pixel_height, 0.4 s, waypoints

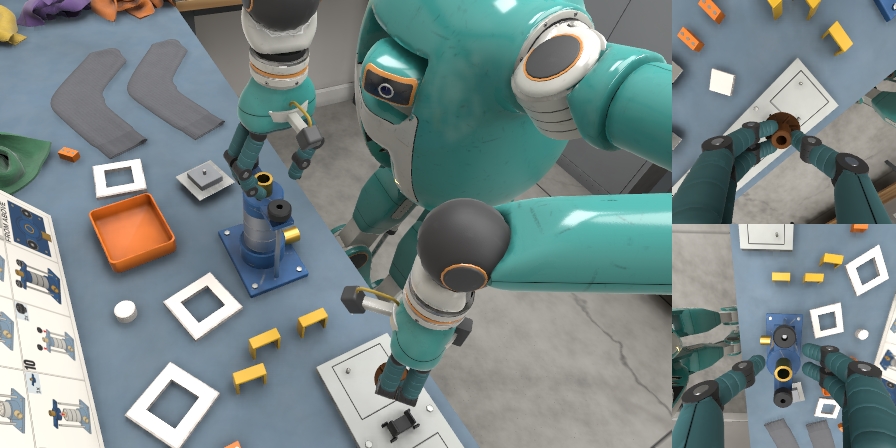R -27 417 439, 0 100 0, -83 0 -56, 40, tips 0 -29 145, 12 28 147, -12 28 147. L 135 507 230, 0 100 0, 30 0 95, 11, tips 0 14 145, 12 -15 146, -12 -14 146. Base. Camera 629, 9 75 66, 99 -12 0

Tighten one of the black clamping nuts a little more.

R280186207500472500501t500501500i500500500m500500500 L398369122500500500489t500486494i500513495m500511496 B500500500
